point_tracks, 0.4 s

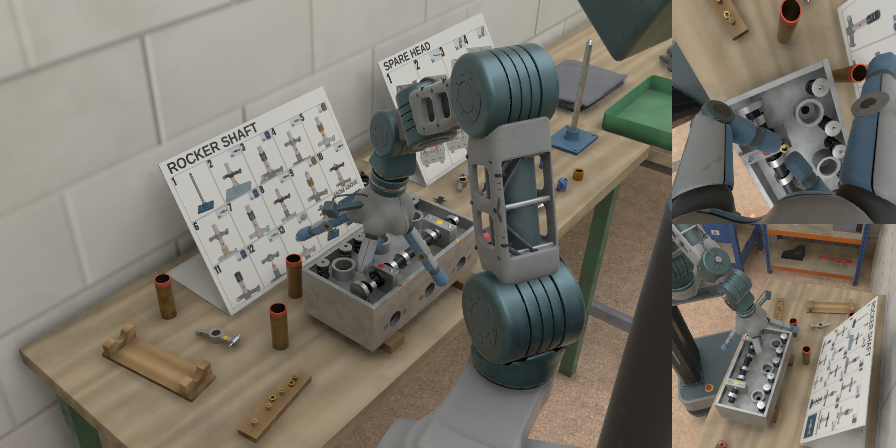R 57 67 1267, -15 79 60, 31 -54 78, 15, tips 0 -17 127, 124 0 138, 0 17 127, -124 0 139. Base. Camera 908, -1 -82 -57
0: (381.6, 206.0, 1.195)
1: (365.7, 268.5, 1.253)
2: (371.4, 256.6, 1.281)
3: (0.000, -0.017, 0.127)
4: (0.124, 0.000, 0.138)
5: (0.000, 0.017, 0.127)
6: (-0.124, 0.000, 0.139)
base: (0.000, 0.000, 0.000)

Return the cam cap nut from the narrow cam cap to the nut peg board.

0: (377.0, 206.9, 1.195)
1: (363.9, 268.6, 1.257)
2: (374.2, 257.9, 1.281)
5: (0.000, 0.016, 0.127)
6: (-0.123, 0.000, 0.140)
